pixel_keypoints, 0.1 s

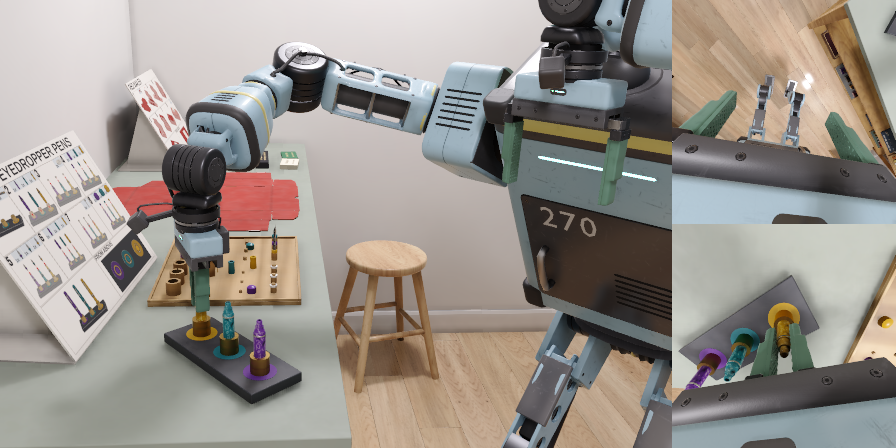R -210 118 1041, -3 94 33, -42 -31 85, 15. L 256 -48 784, -3 95 32, -71 -24 66, 110. Base. Camera 526, 2 -95 -32

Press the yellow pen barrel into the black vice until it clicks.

R361517506366629512363621499 L730282499667422500770456499 B500500500
